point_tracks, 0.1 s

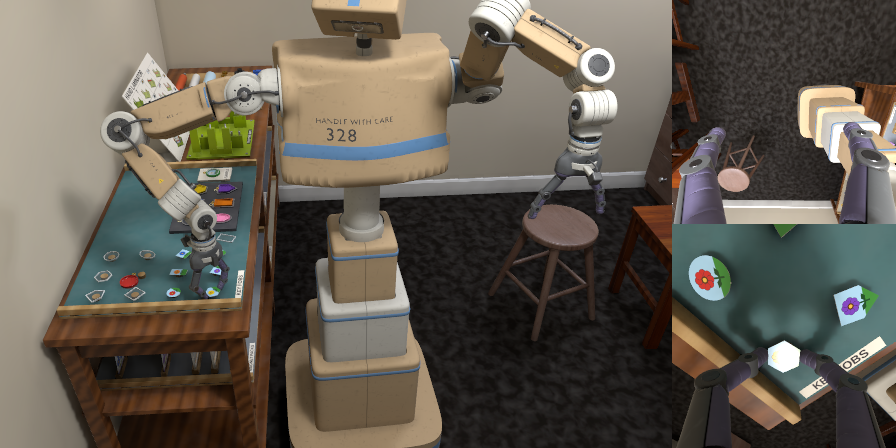R -322 172 1570, 1 81 58, 67 -44 60, 33, tips 0 -25 146, 0 24 147. L 491 -29 1283, 2 81 58, -99 7 -8, 126, tips 0 75 146, 0 -74 147. Base. Camera 1070, -1 -82 -58
0: (204.8, 252.7, 1.500)
1: (203.2, 294.1, 1.554)
2: (219.2, 283.9, 1.586)
3: (0.000, -0.025, 0.146)
4: (0.000, 0.024, 0.147)
10: (578.3, 160.1, 1.213)
11: (532.7, 212.0, 1.277)
12: (599.0, 207.0, 1.288)
13: (0.000, 0.075, 0.146)
14: (0.000, -0.074, 0.147)
base: (0.000, 0.000, 0.000)

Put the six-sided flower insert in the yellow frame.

0: (203.9, 248.4, 1.499)
1: (202.6, 289.8, 1.553)
2: (218.1, 280.0, 1.584)
3: (0.000, -0.024, 0.146)
4: (0.000, 0.023, 0.146)
10: (578.3, 160.1, 1.213)
11: (532.7, 211.9, 1.277)
12: (599.0, 207.0, 1.288)
